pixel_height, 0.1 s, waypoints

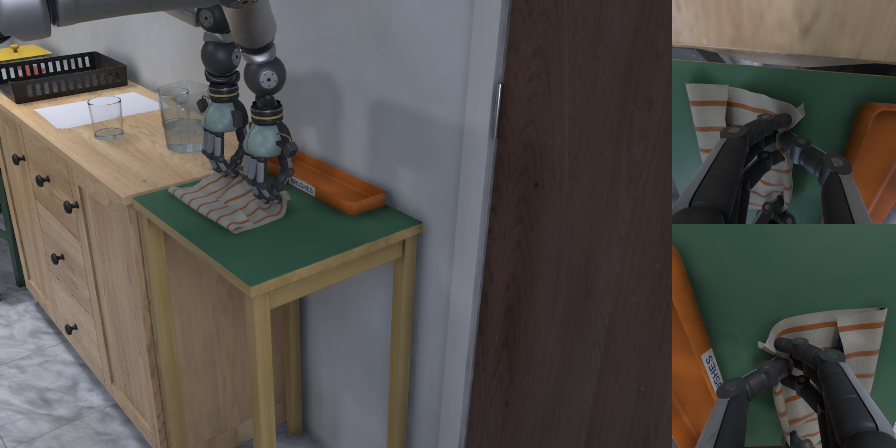R -125 555 1282, 1 100 1, -79 1 -62, 0, tips 0 -4 142, 23 -1 143, 0 12 148, -23 0 143. L -220 546 1398, 1 100 0, 79 -1 62, 0, tips 0 4 142, 23 -1 143, 0 -12 147, -23 -2 144. Base. Camera 589, 0 44 90, 100 0 0

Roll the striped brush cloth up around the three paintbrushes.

R263178067500500501500t500509495i500501501m500487495r500500500 L220158065499500501501t500491496i500500499m500512496r500502499 B500500500
